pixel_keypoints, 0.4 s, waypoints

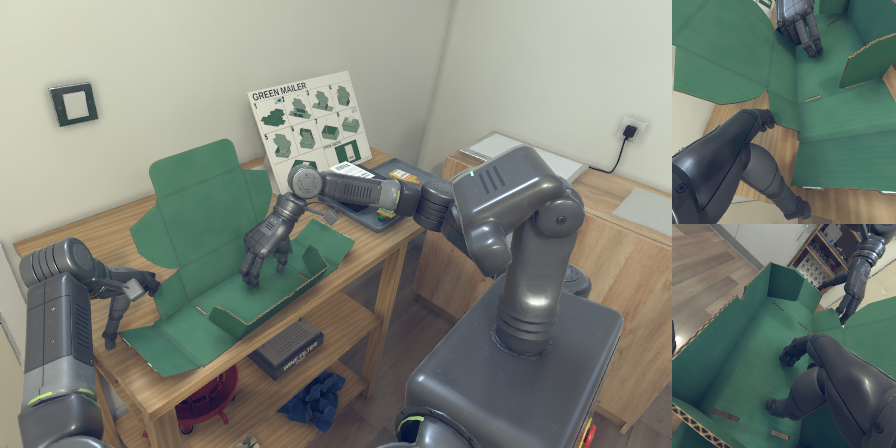R -151 111 973, -13 80 58, -68 36 -65, 58, tips 15 10 124, 24 83 125, 6 83 125, -10 40 66, -21 39 60. L -368 173 815, -10 83 55, -25 51 -82, 96, tips 15 21 118, 20 -115 119, 4 -115 120, -12 -116 117, -28 -110 98. Base. Camera 1531, 9 -82 -56

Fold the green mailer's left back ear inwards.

R434514507443569504419589508t501503500i500499500m500500500r500500500l500500501 L321566475308682464344618473t500500500i502500500m500500499r500501500l499498498 B500500500
